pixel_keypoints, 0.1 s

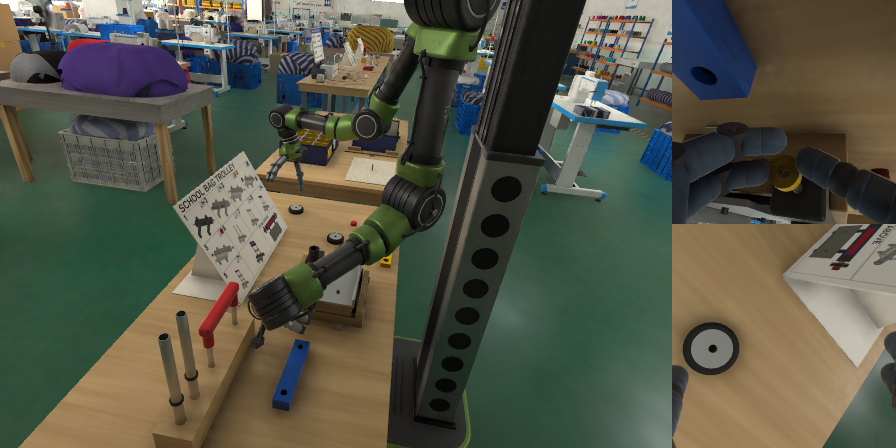R -182 -151 1401, -17 98 -5, -66 -15 -74, 126, tips 0 -75 145, 12 74 147, -12 74 146. L -101 227 892, 30 47 83, -87 -23 44, 10, tips 0 15 129, 12 -7 130, -12 -16 131. Base. Camera 685, 7 -87 -49

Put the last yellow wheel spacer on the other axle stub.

R455389500464444500434430500t500500500i500499500m500500500 L434619507453639505461644508t500499500i500500499m500501499 B500500500
